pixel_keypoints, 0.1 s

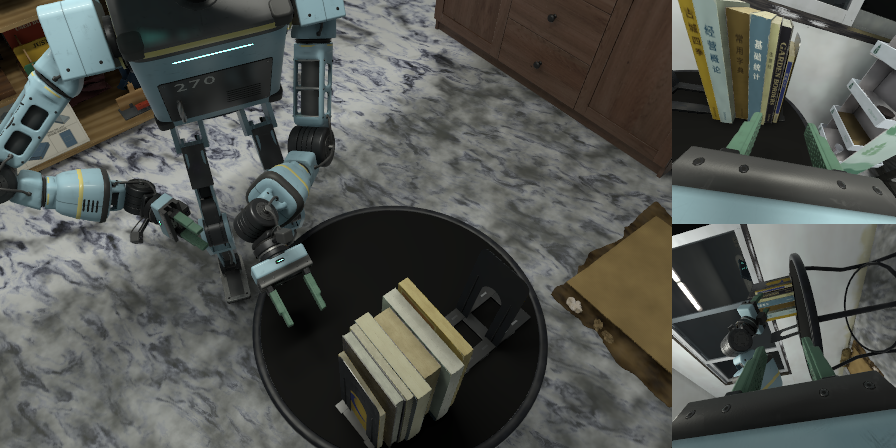R -314 31 1287, 80 46 -38, 2 61 79, 50. L -60 169 1075, 48 84 -23, -86 42 -29, 60. Base. Camera 1100, -3 -60 -80

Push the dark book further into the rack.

R328483500 L436541502446634502482605502
